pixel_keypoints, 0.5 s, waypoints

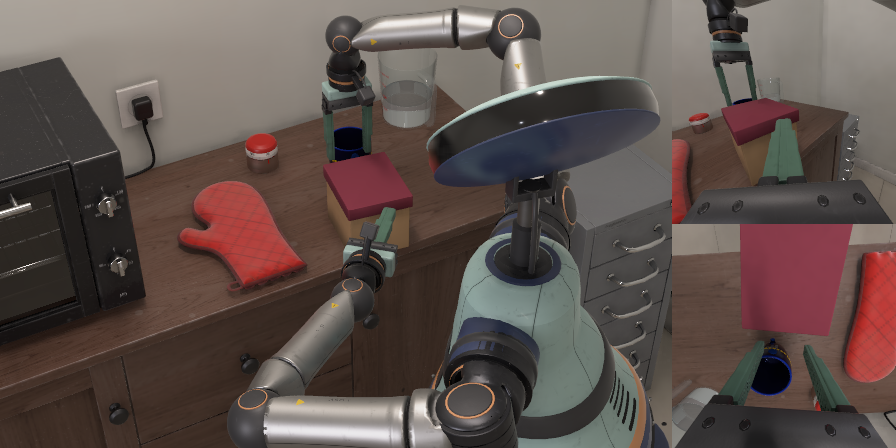R 23 -137 2040, 3 80 59, -95 21 -23, 58. L 88 -14 1892, 28 -58 77, 96 15 -23, 0. Camera 2086, -3 -78 -62

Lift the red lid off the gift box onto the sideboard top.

R514318497536397497496410497 L529546512553484511541482511
